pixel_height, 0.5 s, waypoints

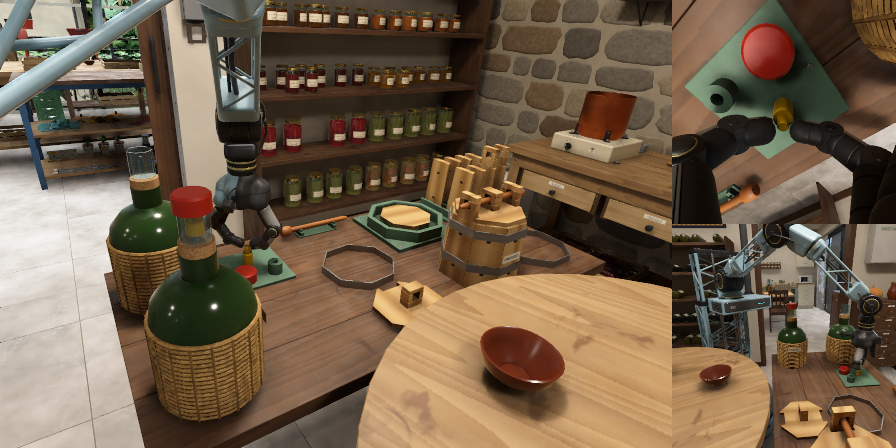R -179 462 814, 0 100 1, -99 0 17, 12, tips 0 -20 158, 30 123 158, 0 15 160, -30 123 158. Base. Camera 517, 2 44 90, 100 -5 0

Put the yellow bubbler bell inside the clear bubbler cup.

R246245055500499500488t500505500i500501499m500493499r500501499 B500500500
